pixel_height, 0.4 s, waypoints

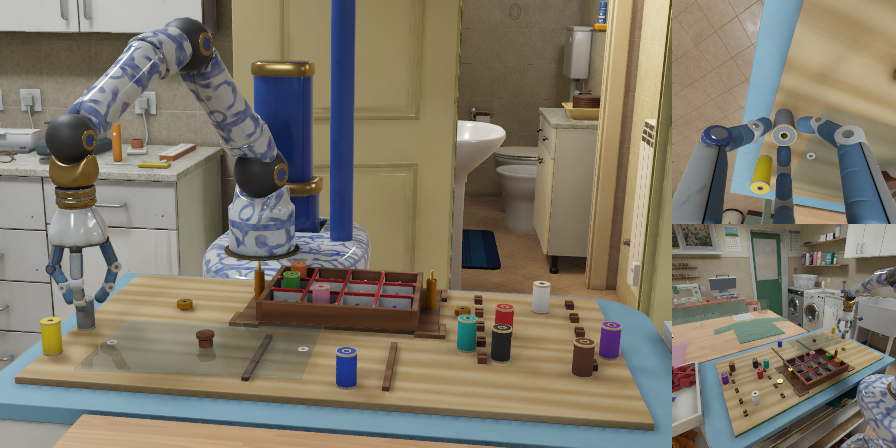R -393 438 1221, 0 100 0, 93 0 -36, 34, tips 0 -24 146, 22 13 146, -22 12 147. Base. Camera 501, 0 25 97, 100 -1 0

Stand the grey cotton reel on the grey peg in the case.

R083297061500500500474t500516494i481489492m519489491 B500499500
